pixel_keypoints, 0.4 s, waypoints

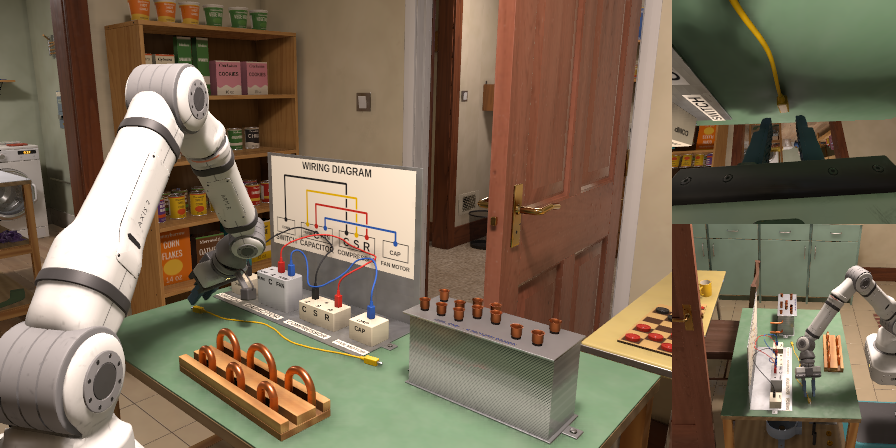R -299 159 1258, -55 60 58, -60 19 -78, 26. Base. Camera 1296, -1 -97 -23

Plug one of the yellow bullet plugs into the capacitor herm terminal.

R389576508371616505356626504 B500500500
